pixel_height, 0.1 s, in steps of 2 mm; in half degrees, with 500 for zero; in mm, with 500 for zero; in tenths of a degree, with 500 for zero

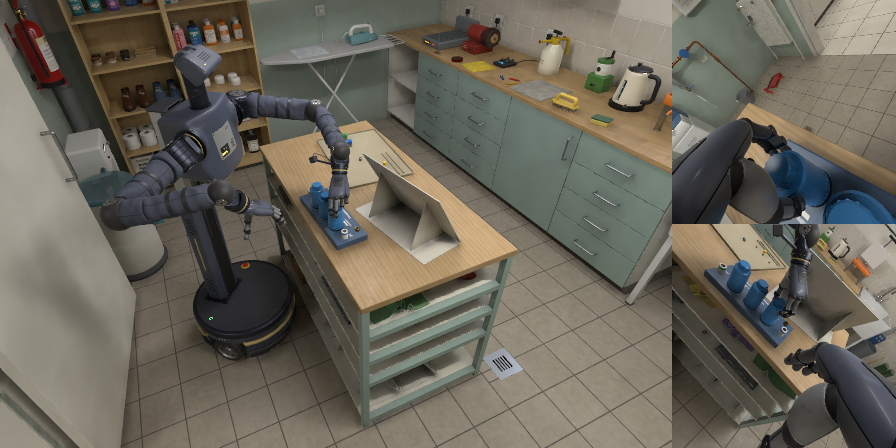R -276 836 1021, 0 100 0, 78 0 63, 96, tips 15 -12 123, 21 106 124, 4 106 125, -13 107 122, -28 104 102. L -52 964 1271, -2 100 -1, 9 1 100, 49, tips 15 -14 124, 24 -78 125, 6 -79 125, -10 -42 56, -22 -42 51. Base. Camera 1930, -3 63 78, 100 5 0

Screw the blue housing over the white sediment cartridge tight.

R262227547t500500500 L334209483500544500485t502463490i498520496m500520494r499500500l500500500 B500500500
